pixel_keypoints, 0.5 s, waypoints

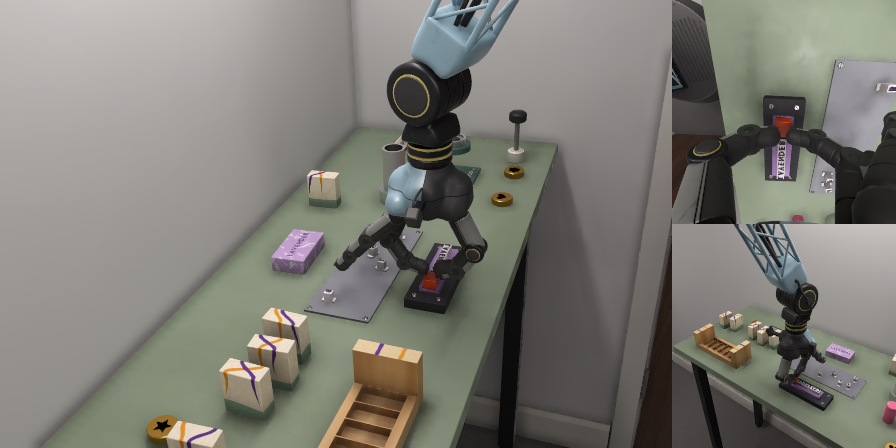R 137 70 1034, 7 88 48, -92 -13 37, 6, tips 0 -17 158, 30 125 157, 0 13 160, -30 120 161. Camera 606, -7 -88 -48

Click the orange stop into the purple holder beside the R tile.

R592460500600571501586568499t500506500i500502499m500494500r500507494
